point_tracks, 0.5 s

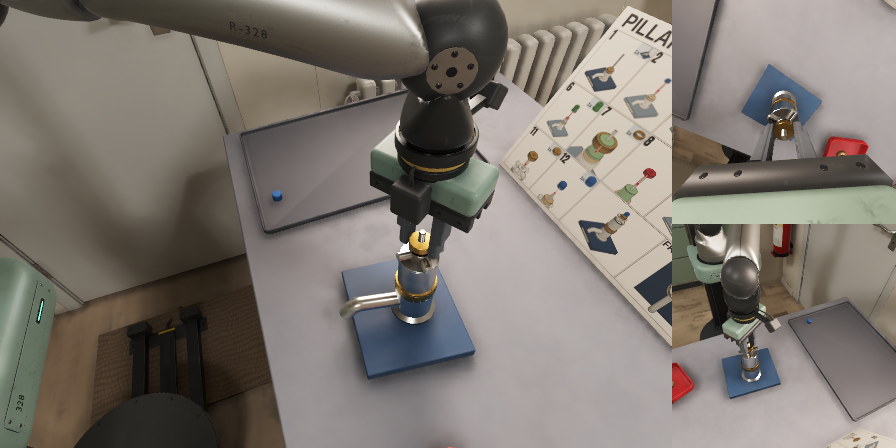R 99 17 438, 9 64 76, 76 45 -47, 26. Base. Camera 530, -9 -64 -76
0: (431.6, 157.7, 0.346)
1: (403.6, 228.7, 0.448)
2: (438.6, 247.6, 0.427)
base: (0.000, 0.000, 0.000)

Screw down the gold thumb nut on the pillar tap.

0: (431.4, 158.4, 0.347)
1: (399.2, 227.0, 0.452)
2: (443.3, 250.5, 0.425)
